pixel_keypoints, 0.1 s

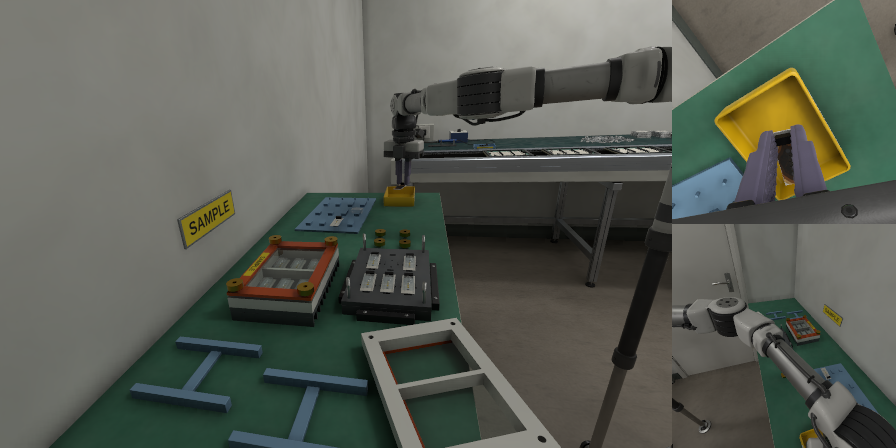R 209 -136 1102, 6 93 36, 85 14 -50, 14. Base. Camera 346, -6 -93 -36

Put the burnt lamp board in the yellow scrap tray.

R565379505563437502568438508 B500500500
